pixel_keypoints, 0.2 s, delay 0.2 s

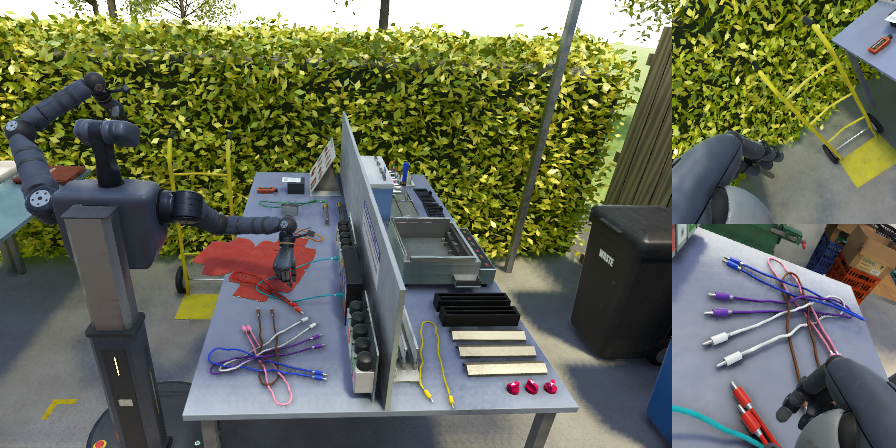R -173 227 1721, 17 88 44, -28 47 -84, 11, tips 15 28 124, 15 65 126, 6 44 74, -10 41 66, -21 39 59. L -895 -400 1808, -4 89 45, 5 45 -89, 96, tips 15 12 123, 21 -106 124, 4 -106 125, -13 -107 122, -28 -104 102. Base. Camera 1081, 4 -89 -45

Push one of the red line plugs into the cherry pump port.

R448546498460585480457589486t500500500i500500500m500499501r500500499l500500500 L279310500 B500500500
